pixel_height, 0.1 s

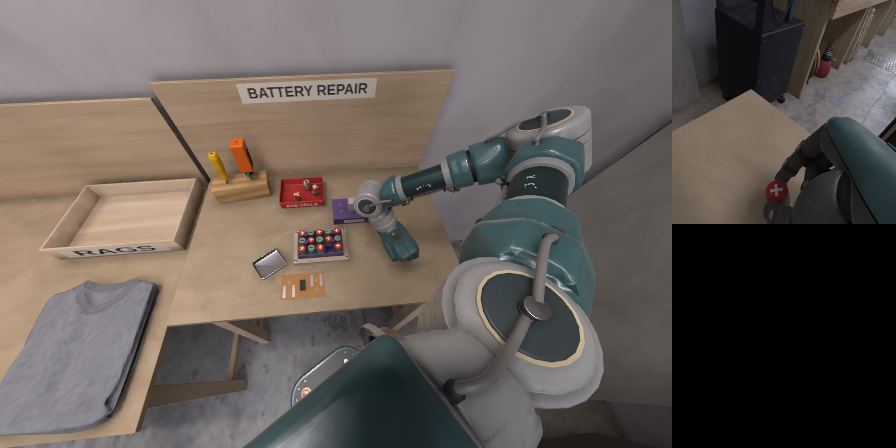R 210 591 301, 36 92 18, 45 0 -89, 8, tips 15 30 124, 16 62 125, 7 44 66, -9 40 59, -21 40 53. Base. Head -35 56. Camera 652, 0 83 56, 100 0 0

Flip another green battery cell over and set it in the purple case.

R393256061482487532492t501512496i502487496m500500498r500501498l500501499 B500500500 E501500
